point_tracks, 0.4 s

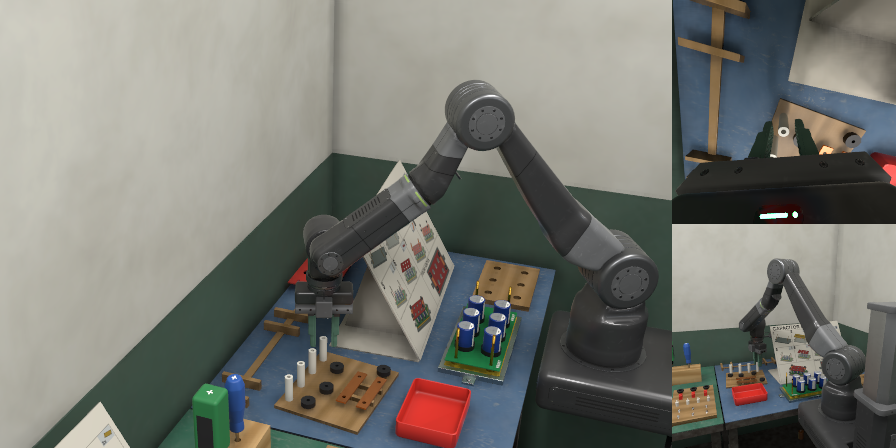R -25 230 1672, -1 90 43, 100 1 1, 30. Base. Camera 1766, 2 -90 -43
0: (323.1, 286.0, 1.620)
1: (310.0, 338.4, 1.672)
2: (335.3, 338.6, 1.672)
base: (0.000, 0.000, 0.000)

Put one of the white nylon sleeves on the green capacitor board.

0: (323.1, 286.1, 1.620)
1: (316.6, 338.5, 1.672)
2: (328.9, 338.5, 1.672)
